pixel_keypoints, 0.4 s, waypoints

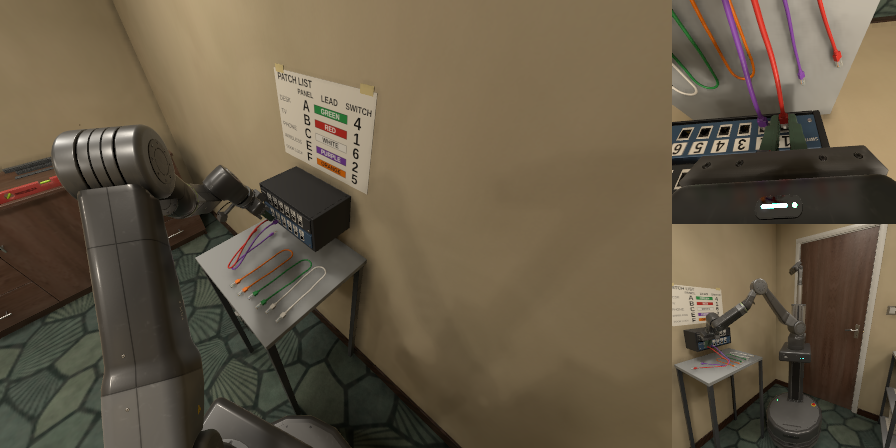R -239 -27 896, 34 41 85, -72 -47 52, 12. Base. Head -67 42. Camera 718, 0 -74 -67

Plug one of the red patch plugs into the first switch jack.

R414461508437487510434483503 B500500500
